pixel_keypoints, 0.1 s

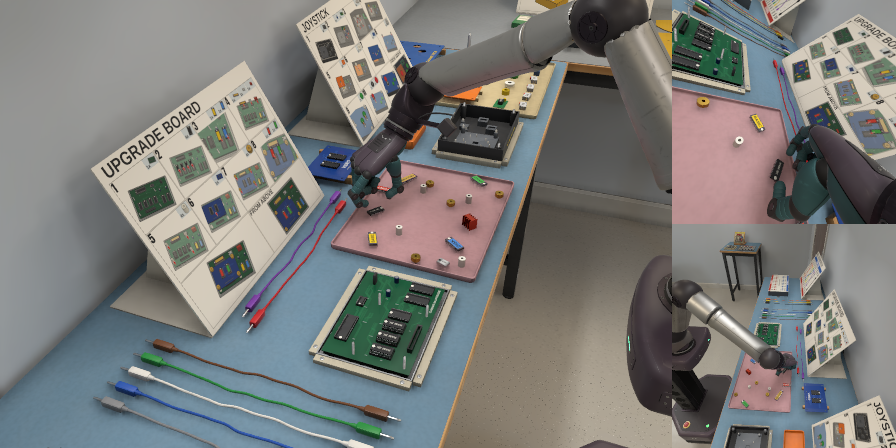R 77 -38 1217, 3 83 56, -86 31 -41, 24, tips 17 19 107, 16 74 108, 6 43 74, -10 40 66, -21 40 59. Base. Camera 693, -3 -82 -57

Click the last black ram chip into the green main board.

R540389505550466505529479503t500500501i500500500m500500500r500500499l500500500 B500500500
